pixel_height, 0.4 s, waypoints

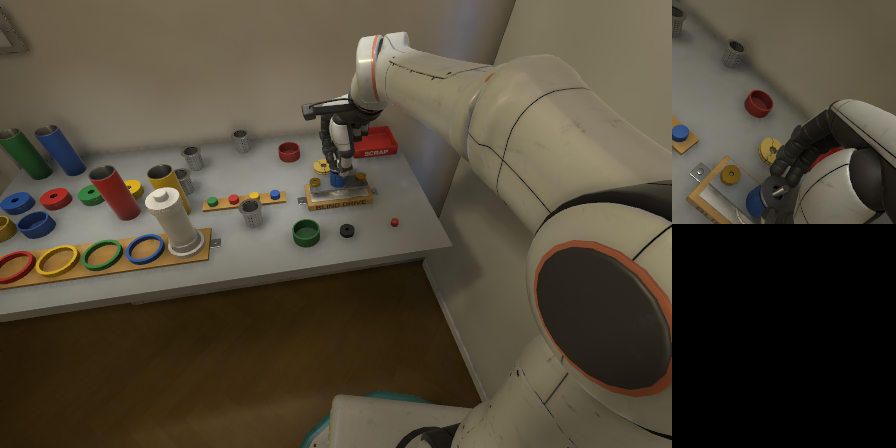R 7 449 591, 0 100 0, -32 0 95, 34, tips 21 38 176, 33 94 178, 9 93 178, -15 61 79, -31 60 72. Base. Camera 556, 0 74 67, 100 0 0

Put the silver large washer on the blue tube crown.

R338163104500500500485t501509498i499496499m500496499r500501500l501499500 B500500500
